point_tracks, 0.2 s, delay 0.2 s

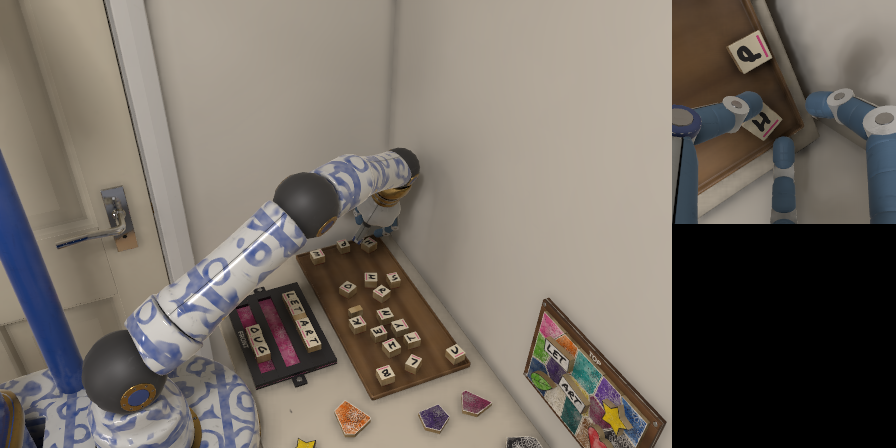R 67 14 1410, -21 48 85, 53 -68 51, 37, tips 0 -27 146, 23 13 146, -23 13 146. Camera 934, -1 -79 -62
0: (379.9, 201.9, 1.307)
1: (358.6, 238.3, 1.395)
2: (371.6, 220.6, 1.424)
3: (0.000, -0.027, 0.146)
4: (0.023, 0.013, 0.146)
5: (-0.023, 0.013, 0.146)

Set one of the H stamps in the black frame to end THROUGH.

0: (379.0, 206.9, 1.316)
1: (358.1, 242.2, 1.405)
2: (370.4, 225.1, 1.433)
3: (0.000, -0.025, 0.146)
4: (0.021, 0.012, 0.146)
5: (-0.021, 0.012, 0.146)
